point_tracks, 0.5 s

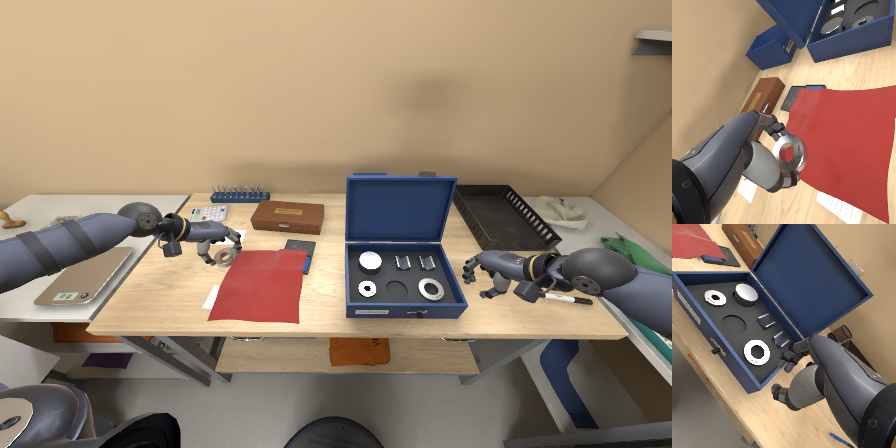R 342 150 540, -1 73 69, -36 -64 67, 25, tips 15 27 124, 23 68 125, 6 68 124, -10 40 65, -21 39 59. L -320 89 643, 0 72 69, -71 48 -51, 54, tips 14 -13 124, 23 -82 125, 6 -82 125, -10 -42 56, -22 -41 51. Base. Head 10 43. Camera 1539, 0 -73 -69
0: (502.7, 253.9, 0.458)
1: (484.3, 293.3, 0.525)
2: (469.4, 277.6, 0.556)
3: (0.015, 0.027, 0.124)
4: (0.023, 0.068, 0.125)
5: (0.006, 0.068, 0.124)
6: (-0.010, 0.040, 0.065)
7: (-0.021, 0.039, 0.059)
10: (207.1, 223.9, 0.560)
11: (210.7, 261.3, 0.624)
12: (235.5, 247.0, 0.662)
13: (0.014, -0.013, 0.124)
14: (0.023, -0.082, 0.125)
15: (0.006, -0.082, 0.125)
16: (-0.010, -0.042, 0.056)
17: (-0.022, -0.041, 0.051)
base: (0.000, 0.000, 0.000)
head: (0.171, 0.758)

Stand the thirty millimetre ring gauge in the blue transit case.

0: (515.2, 257.5, 0.447)
1: (496.2, 298.6, 0.512)
2: (478.6, 279.8, 0.548)
3: (0.015, 0.024, 0.125)
4: (0.023, 0.071, 0.125)
5: (0.006, 0.070, 0.125)
6: (-0.010, 0.040, 0.066)
7: (-0.021, 0.039, 0.060)
10: (254.2, 227.6, 0.548)
11: (255.5, 263.9, 0.616)
12: (273.8, 252.0, 0.646)
13: (0.015, -0.037, 0.120)
14: (0.023, -0.070, 0.124)
15: (0.005, -0.069, 0.123)
16: (-0.010, -0.042, 0.057)
17: (-0.021, -0.041, 0.051)
